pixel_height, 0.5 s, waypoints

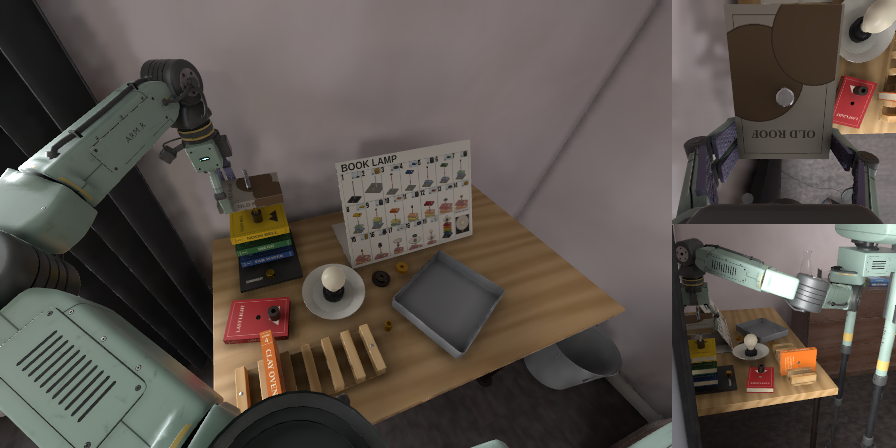R -256 381 492, 8 100 2, 30 0 -95, 99. Base. Head -20 44. Camera 622, 0 70 72, 100 0 0

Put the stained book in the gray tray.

R225189255500500500488 B500500500 E500500
